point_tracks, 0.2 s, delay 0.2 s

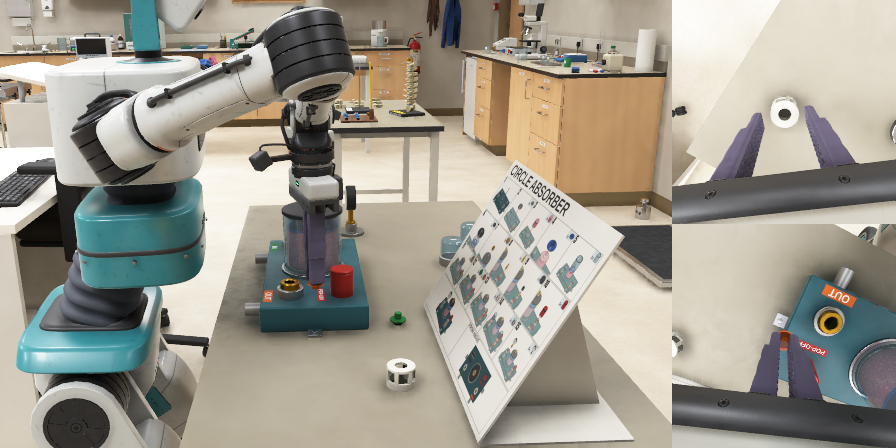R -33 81 1130, 2 96 28, -29 -26 92, 11. L -66 -84 1835, 1 96 29, 74 19 -65, 54. Base. Camera 506, -1 -96 -29
0: (312.1, 200.8, 1.096)
1: (316.9, 276.2, 1.115)
2: (311.8, 269.9, 1.144)
10: (308.9, 145.6, 1.800)
11: (320.1, 193.3, 1.811)
12: (299.8, 188.8, 1.859)
base: (0.000, 0.000, 0.000)

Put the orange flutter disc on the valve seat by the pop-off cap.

0: (286.9, 192.8, 1.142)
1: (291.1, 264.9, 1.164)
2: (287.3, 259.6, 1.189)
10: (309.0, 145.5, 1.800)
11: (320.2, 193.2, 1.810)
12: (299.9, 188.7, 1.859)
